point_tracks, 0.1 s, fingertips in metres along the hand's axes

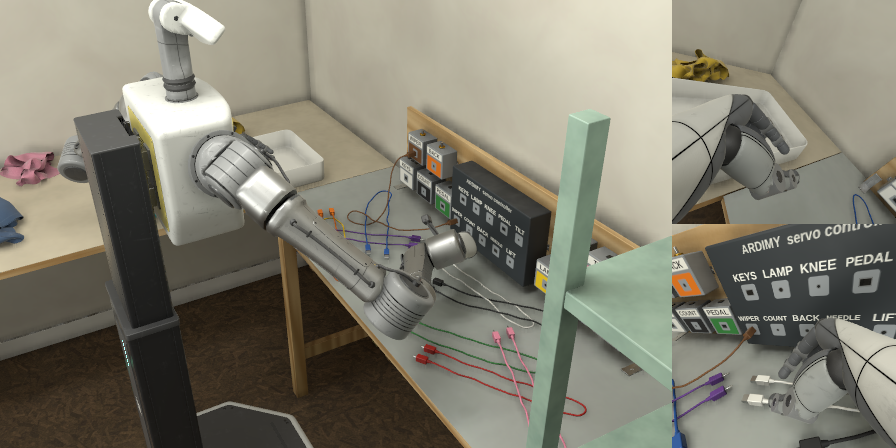R 278 70 1894, -31 29 91, 88 -28 39, 12, tips 15 31 134, 17 70 136, 7 47 80, -11 44 71. L -196 -206 2168, 87 31 39, 20 50 -84, 12, tips 15 -30 134, 17 -71 136, 7 -47 80, -11 -44 71. Base. Camera 1916, -4 -86 -52
0: (464.8, 237.8, 1.785)
1: (437.9, 252.1, 1.887)
2: (448.1, 248.6, 1.900)
3 thumb: (0.015, 0.031, 0.134)
4 index: (0.017, 0.070, 0.136)
5 middle: (0.007, 0.047, 0.080)
6 ring: (-0.011, 0.044, 0.071)
10: (231.1, 138.5, 2.121)
11: (269.4, 155.3, 2.154)
12: (268.0, 150.7, 2.182)
13 thumb: (0.015, -0.030, 0.134)
14 index: (0.017, -0.071, 0.136)
15 middle: (0.007, -0.047, 0.080)
16 ring: (-0.011, -0.044, 0.071)
base: (0.000, 0.000, 0.000)

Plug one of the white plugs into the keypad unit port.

0: (463.3, 238.1, 1.790)
1: (436.6, 252.6, 1.893)
2: (446.8, 248.9, 1.905)
3 thumb: (0.016, 0.030, 0.134)
6 ring: (-0.011, 0.043, 0.071)
10: (231.0, 138.6, 2.121)
11: (269.3, 155.3, 2.154)
12: (267.9, 150.7, 2.182)
13 thumb: (0.016, -0.030, 0.134)
14 index: (0.017, -0.070, 0.135)
15 middle: (0.006, -0.047, 0.080)
16 ring: (-0.011, -0.044, 0.072)
